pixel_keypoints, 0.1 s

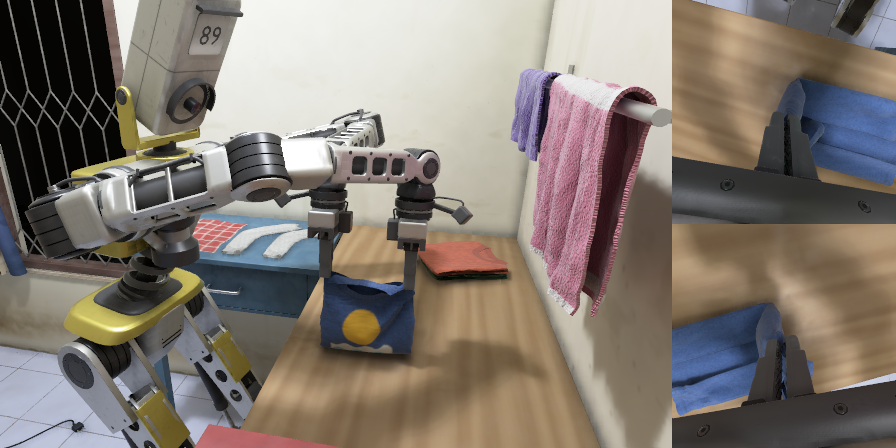R 133 104 835, -3 98 21, -19 20 -96, 6. L -19 86 859, -4 98 21, 19 -20 96, 3. Base. Camera 563, 1 -93 -36

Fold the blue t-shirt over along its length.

R576488500572581503571588497 L491474499490565496489570502 B500500500
